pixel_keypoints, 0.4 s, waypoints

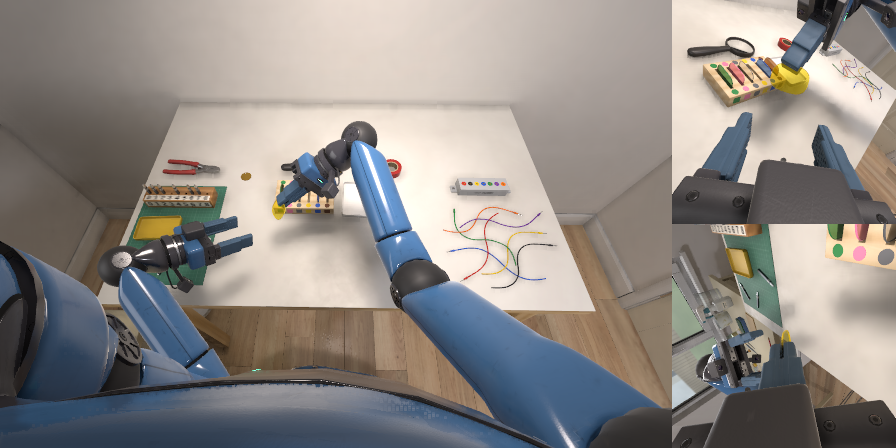R -122 -57 727, -76 53 37, 60 36 71, 2. L -217 17 697, 77 -27 58, 62 52 -58, 65. Camera 1538, 0 -52 -85

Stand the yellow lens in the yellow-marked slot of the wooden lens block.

R482393466454437529459440518 L331537469397518505374497495
